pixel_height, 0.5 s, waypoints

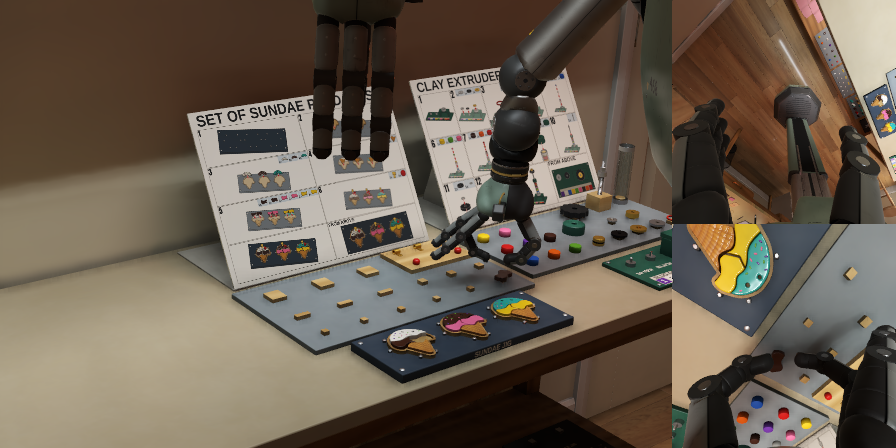R 289 710 1702, -5 100 0, -98 -5 20, 21, tips 0 -20 129, 23 98 133, 0 19 130, -23 103 129. L 24 258 935, 0 100 0, 4 0 100, 126, tips 0 76 145, 23 -74 147, 0 -74 147, -23 -74 147. Base. Camera 765, 1 36 93, 100 -4 0

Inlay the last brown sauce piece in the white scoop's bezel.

R503261045501512500499t500500500i500503497m500500500r500500500 L352115507500500500500 B500500500
